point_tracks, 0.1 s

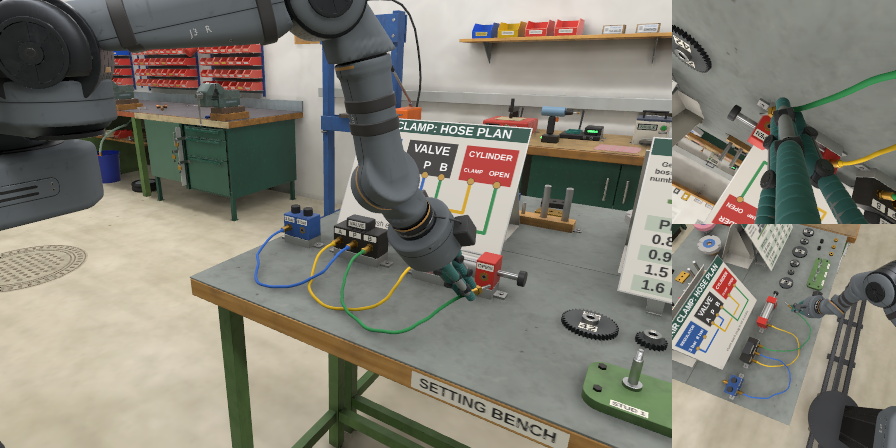R 226 113 785, 54 58 61, -61 77 -19, 10. Camera 1283, 0 -94 -34
0: (436.9, 250.5, 0.712)
1: (469.7, 281.0, 0.788)
2: (460.0, 294.8, 0.782)

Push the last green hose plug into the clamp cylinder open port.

0: (449.0, 252.2, 0.718)
1: (468.8, 279.9, 0.808)
2: (464.3, 289.6, 0.802)
